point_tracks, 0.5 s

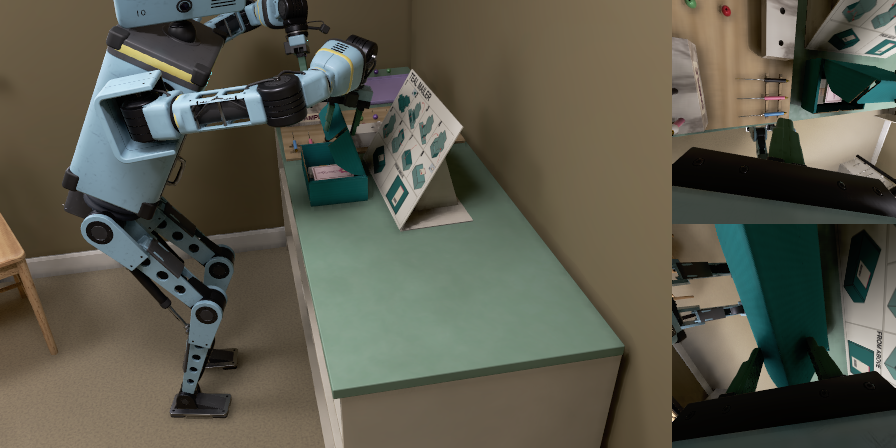R 12 -253 1788, -23 85 48, 96 13 23, 60. L -92 -440 2043, 17 97 17, -5 18 -98, 0. Base. Camera 918, -5 -85 -53
0: (350.4, 84.3, 1.731)
1: (324.8, 124.8, 1.779)
2: (353.9, 129.7, 1.798)
10: (297.2, 36.5, 2.023)
11: (304.2, 76.9, 2.033)
12: (304.8, 77.1, 2.053)
base: (0.000, 0.000, 0.000)

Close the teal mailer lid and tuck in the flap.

0: (340.4, 93.5, 1.741)
1: (316.6, 134.1, 1.791)
2: (345.5, 138.1, 1.809)
10: (297.5, 36.6, 2.023)
11: (304.4, 77.0, 2.034)
12: (305.0, 77.2, 2.053)
